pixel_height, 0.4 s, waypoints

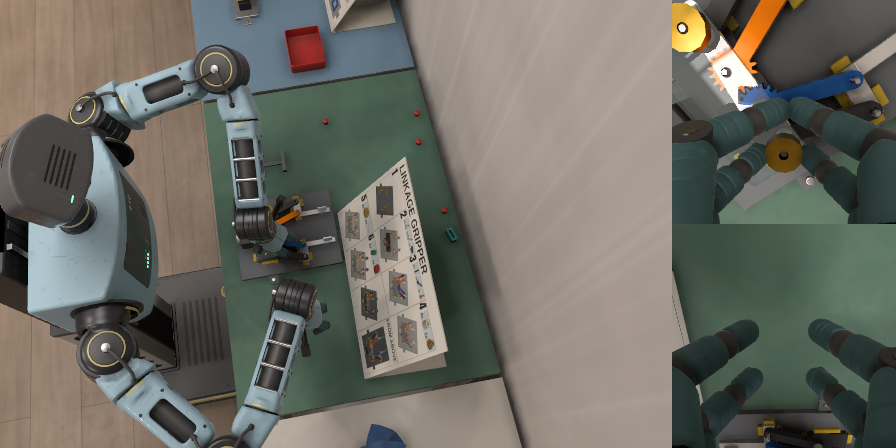R -89 1261 260, 1 100 -2, -99 0 -17, 30, tips 18 -23 131, 19 23 131, -19 23 131, -19 -23 131. L -166 1306 471, 8 98 17, 90 0 -44, 0, tips 19 9 128, 19 -4 126, -19 -17 131, -19 17 131. Base. Camera 1371, -1 93 37, 100 2 0

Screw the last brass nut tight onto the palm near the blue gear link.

R304323110500500500499t500500500i500500501m500500500r500500500 L278244066500590500500t500499499i500502499m500516493r500485494 B500500500
